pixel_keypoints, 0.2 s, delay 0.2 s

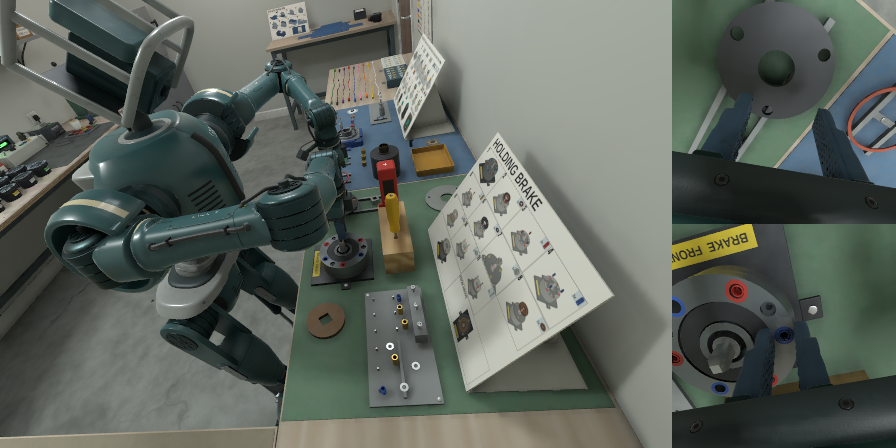R 16 21 869, 20 74 64, 4 -66 75, 19. L 4 -128 1003, 20 74 64, -30 -58 76, 53. Base. Camera 637, -20 -74 -64

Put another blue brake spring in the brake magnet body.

R495451490504515487504497494 L492384500
